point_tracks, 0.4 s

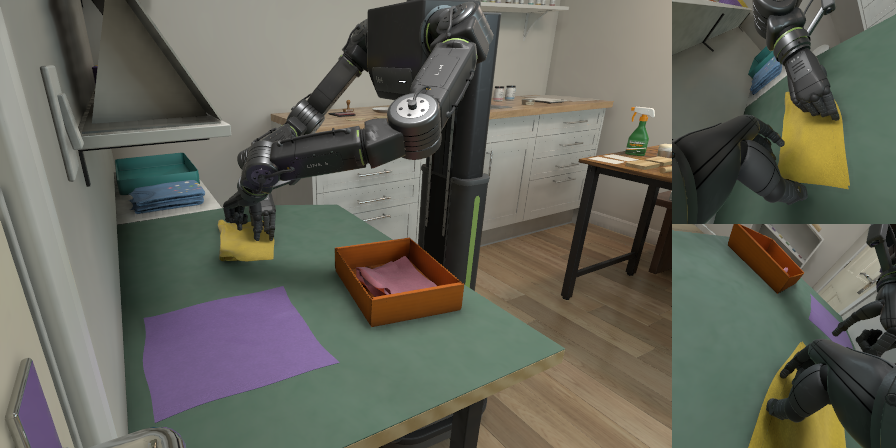R -170 24 1092, 2 93 36, 28 34 -90, 18, tips 12 18 104, 13 61 105, 5 36 62, -8 34 56, -18 32 50. L -198 15 956, -1 92 39, 69 29 -67, 37, tips 12 -6 105, 13 -76 105, 5 -37 62, -8 -34 56, -18 -33 50. Base. Camera 435, -1 -93 -37
0: (265.3, 187.6, 1.049)
1: (267.8, 229.7, 1.109)
2: (269.9, 235.2, 1.075)
3: (0.012, 0.018, 0.104)
4: (0.013, 0.061, 0.105)
5: (0.005, 0.036, 0.062)
6: (-0.008, 0.034, 0.056)
7: (-0.018, 0.032, 0.050)
10: (243.5, 178.7, 0.909)
11: (254.5, 233.7, 0.937)
12: (240.5, 226.1, 0.975)
13: (0.012, -0.006, 0.105)
14: (0.013, -0.076, 0.105)
15: (0.005, -0.037, 0.062)
16: (-0.008, -0.034, 0.056)
17: (-0.018, -0.033, 0.050)
base: (0.000, 0.000, 0.000)

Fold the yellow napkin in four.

0: (275.8, 187.2, 1.056)
1: (277.8, 229.1, 1.117)
2: (280.2, 234.3, 1.083)
3: (0.014, 0.018, 0.104)
4: (0.013, 0.060, 0.105)
6: (-0.009, 0.034, 0.056)
7: (-0.017, 0.032, 0.050)
10: (244.8, 176.1, 0.950)
11: (252.4, 228.6, 0.978)
12: (246.0, 222.7, 1.012)
13: (0.012, -0.014, 0.104)
14: (0.012, -0.064, 0.105)
17: (-0.017, -0.033, 0.050)
